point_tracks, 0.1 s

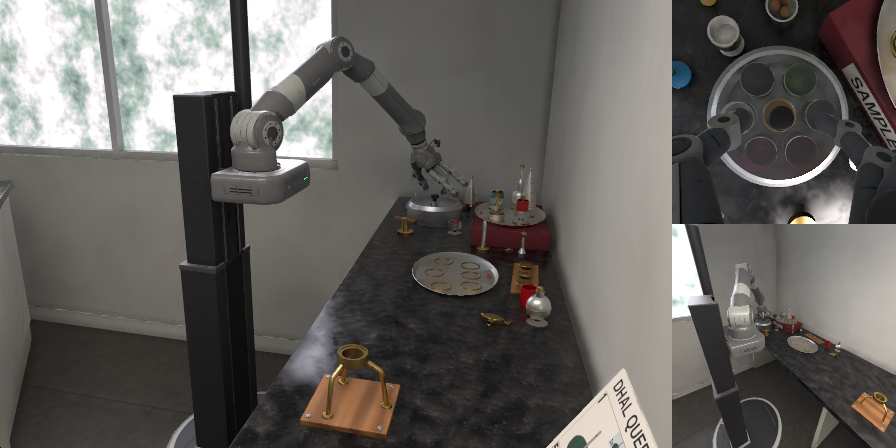R 375 -141 2103, 38 78 50, 63 17 -75, 69, tips 0 -47 176, 30 124 157, 0 45 178, -30 124 158. Base. Camera 604, -1 -96 -29
0: (424.1, 159.5, 2.043)
1: (424.7, 184.5, 2.137)
2: (442.7, 187.3, 2.070)
3: (0.000, -0.047, 0.176)
4: (0.030, 0.124, 0.157)
5: (0.000, 0.045, 0.178)
6: (-0.030, 0.124, 0.158)
base: (0.000, 0.000, 0.000)

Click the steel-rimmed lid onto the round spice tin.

0: (423.4, 148.4, 2.028)
1: (423.9, 174.1, 2.122)
2: (442.1, 176.7, 2.054)
3: (0.000, -0.048, 0.176)
6: (-0.030, 0.124, 0.157)
